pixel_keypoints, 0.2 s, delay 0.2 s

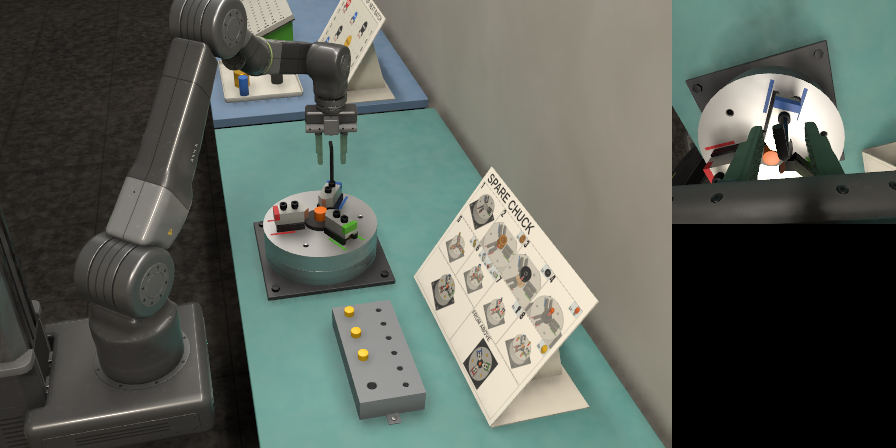R -10 -148 1654, 1 84 54, 100 -2 1, 40. Base. Camera 1051, 0 -81 -59

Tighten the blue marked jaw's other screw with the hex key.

R494326500490401500499400500 B500500500
